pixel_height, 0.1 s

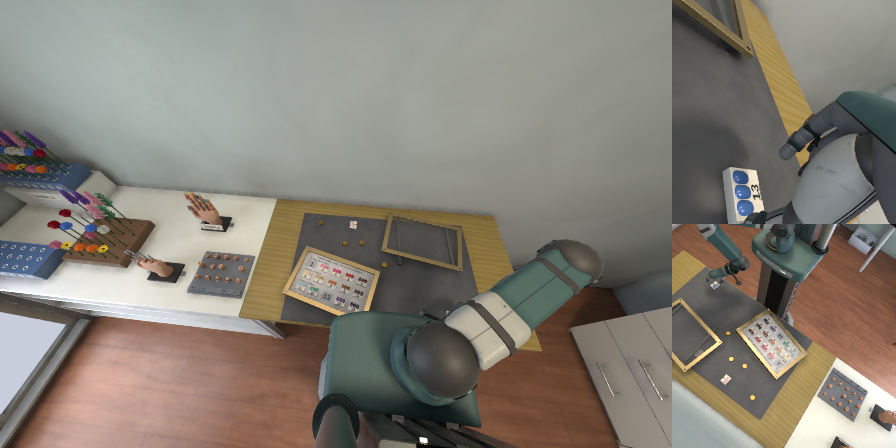R 462 915 194, 28 96 3, 76 -24 60, 36, tips 15 12 124, 15 82 126, 6 43 74. Base. Camera 967, 0 83 56, 100 0 0

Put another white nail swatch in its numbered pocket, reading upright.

R454314052467463481501t500500500i500500500m500500500 B500500500
